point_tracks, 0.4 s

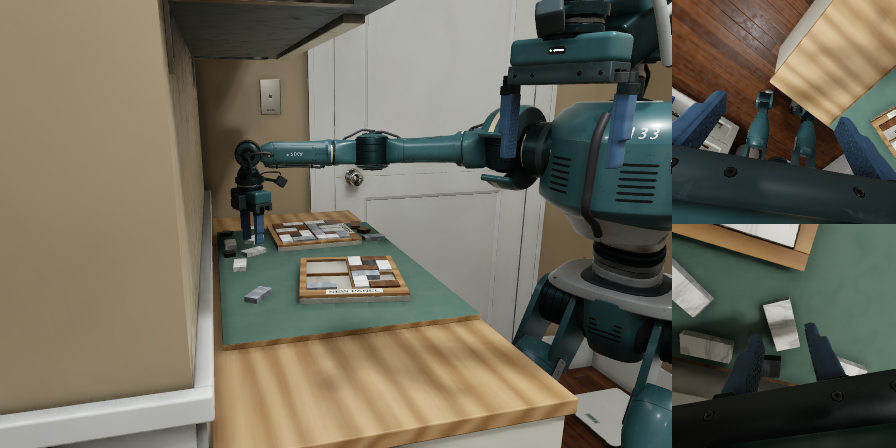R -208 32 1228, 1 97 25, 70 17 -70, 42. L 248 -81 550, 1 97 25, -64 -19 74, 110. Base. Camera 398, -1 -97 -25
0: (249.2, 188.7, 1.198)
1: (245.0, 233.6, 1.250)
2: (259.3, 238.3, 1.207)
10: (568.5, 37.0, 0.519)
11: (504.2, 146.7, 0.598)
12: (618.5, 156.1, 0.501)
base: (0.000, 0.000, 0.000)

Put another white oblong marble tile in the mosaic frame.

0: (248.7, 189.7, 1.197)
1: (244.4, 234.4, 1.250)
2: (258.7, 239.4, 1.207)
10: (568.7, 36.9, 0.519)
11: (504.3, 146.6, 0.598)
12: (618.6, 156.0, 0.501)
